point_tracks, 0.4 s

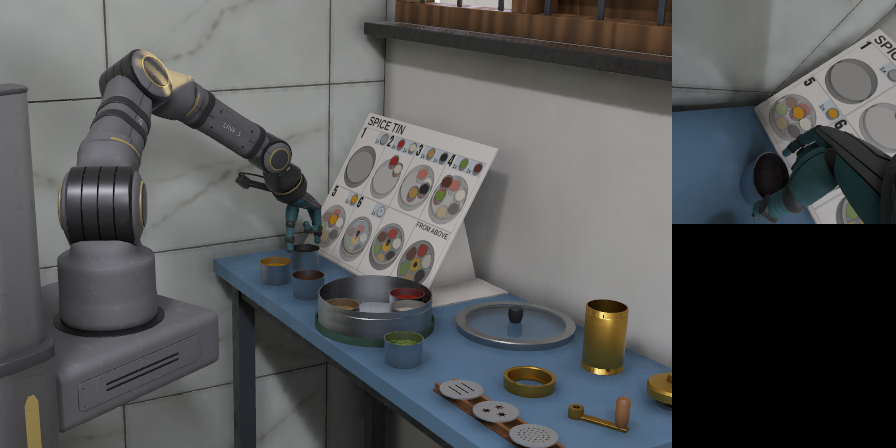R -60 34 1886, -1 96 27, 65 -20 73, 42, tips 12 1 105, 13 76 105, 5 36 63. Base. Camera 1384, 1 -96 -27
0: (303.5, 179.1, 1.854)
1: (292.1, 244.4, 1.863)
2: (314.5, 237.5, 1.909)
3: (0.012, 0.001, 0.105)
4: (0.013, 0.076, 0.105)
5: (0.005, 0.036, 0.063)
base: (0.000, 0.000, 0.000)

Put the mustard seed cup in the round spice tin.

0: (303.7, 184.1, 1.856)
1: (293.8, 248.9, 1.869)
2: (313.3, 242.8, 1.908)
3: (0.012, 0.006, 0.105)
4: (0.013, 0.068, 0.105)
